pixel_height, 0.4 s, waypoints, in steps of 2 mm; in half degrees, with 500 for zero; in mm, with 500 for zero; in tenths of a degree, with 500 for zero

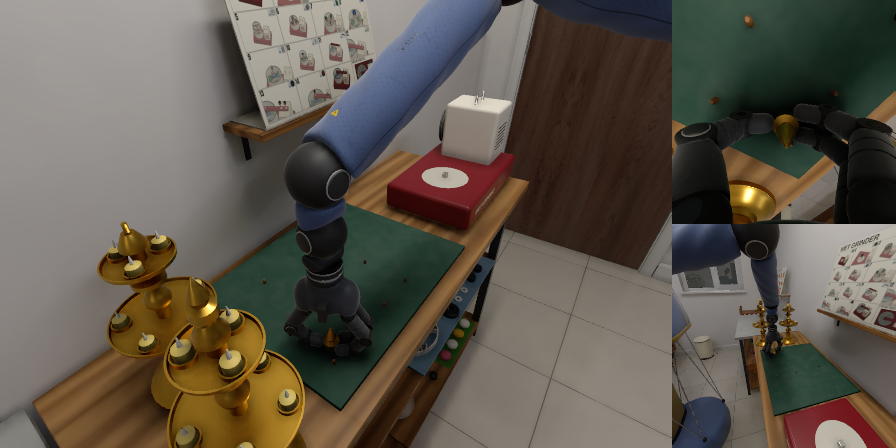R -37 580 434, 0 100 -1, 99 0 -13, 21, tips 0 -23 157, 15 20 159, -15 21 159. Base. Camera 1373, -3 57 82, 100 5 0

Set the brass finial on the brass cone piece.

R329342401500500500483t500504499i500497499m500496499 B500500500
